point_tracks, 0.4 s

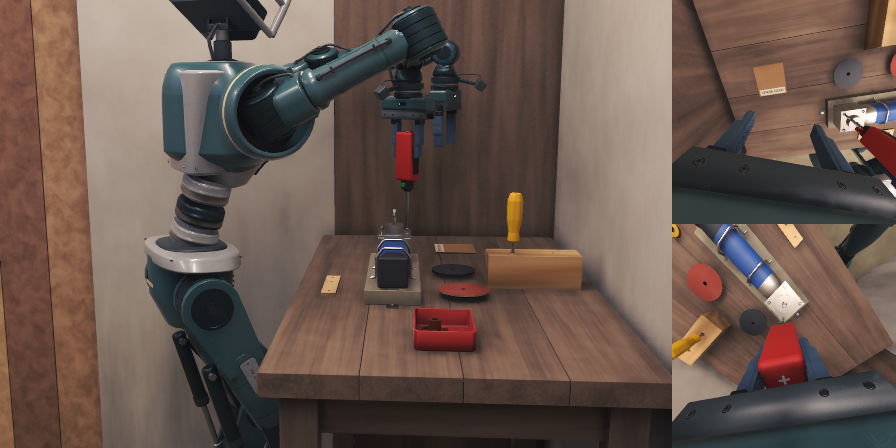R 160 -161 1839, 1 98 19, -82 -10 56, 42. L 263 -203 1999, 1 98 18, -45 16 -88, 78. Base. Camera 448, 0 -98 -18
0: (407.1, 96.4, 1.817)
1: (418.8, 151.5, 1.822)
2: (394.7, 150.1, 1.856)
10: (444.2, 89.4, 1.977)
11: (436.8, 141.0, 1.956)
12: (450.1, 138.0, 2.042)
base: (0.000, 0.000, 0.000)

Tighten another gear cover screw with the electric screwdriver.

0: (407.1, 100.5, 1.818)
1: (416.8, 155.4, 1.826)
2: (396.6, 154.1, 1.855)
10: (444.6, 89.6, 1.978)
11: (437.1, 141.3, 1.956)
12: (450.4, 138.3, 2.042)
